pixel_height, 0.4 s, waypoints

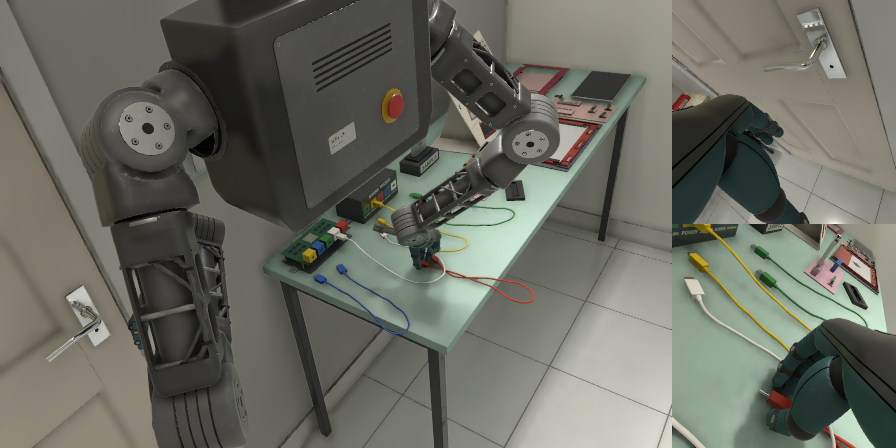R 92 933 1108, -5 100 4, 52 0 85, 23, tips 15 28 124, 24 66 126, 6 66 125, -10 41 66. L -414 712 735, 1 100 0, 97 -1 23, 96, tips 15 12 123, 21 -106 124, 4 -106 125, -13 -107 122. Base. Camera 949, -8 58 81, 99 14 0

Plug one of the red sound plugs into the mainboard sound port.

R422260016t500500500i500500500m501501500r500500500 L173325237 B500500500
